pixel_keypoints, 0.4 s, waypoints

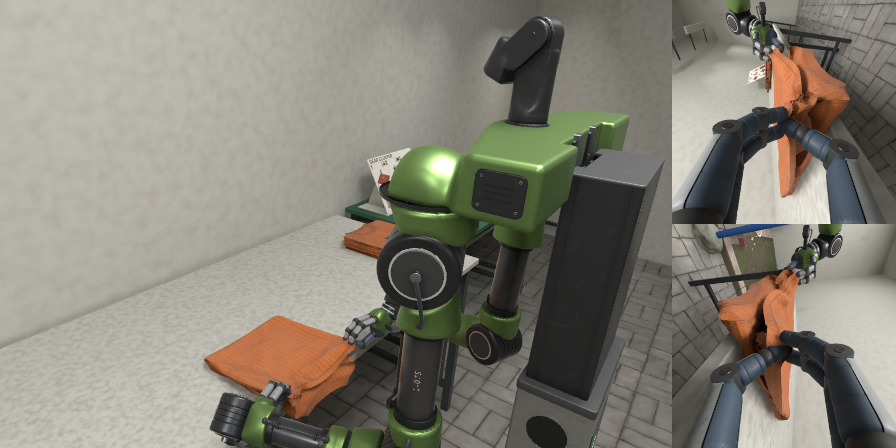R 40 331 1386, -78 36 -52, -10 -88 -46, 0, tips 0 -4 141, 12 4 144, -12 6 144. L -127 408 1173, 36 -16 92, -9 97 21, 0, tips 0 4 141, 12 -4 143, -12 -6 144. Base. Camera 1670, 3 -93 -36

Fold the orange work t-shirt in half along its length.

R544642504513675501513663499t500523485i500481489m500480489 L420791500445753498446742497t500480487i500517491m500518490 B500500500
